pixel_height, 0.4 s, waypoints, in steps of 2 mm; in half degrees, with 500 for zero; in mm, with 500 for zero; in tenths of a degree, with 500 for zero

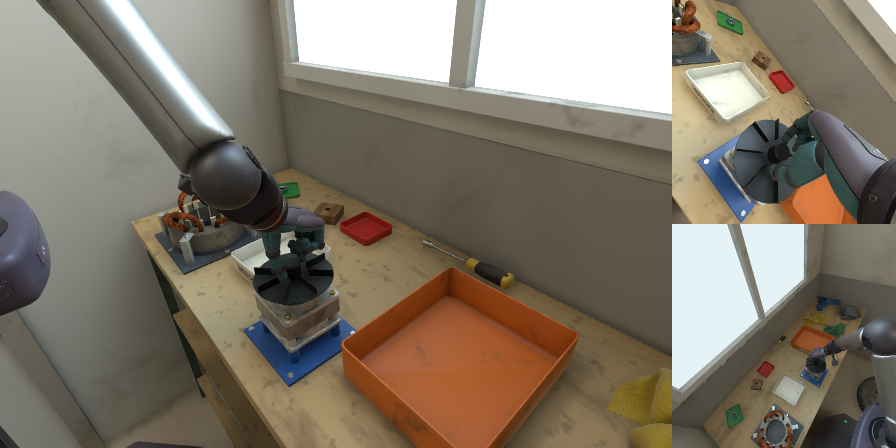R -92 375 501, 0 100 0, 48 0 88, 25, tips 15 19 125, 15 75 126, 6 43 74, -10 40 66, -21 39 60. Base. Camera 1360, -3 51 86, 100 5 0

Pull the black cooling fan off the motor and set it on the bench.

R291264493500500500488t500510500i500492500m501500500r500500500l501500500 B500500500
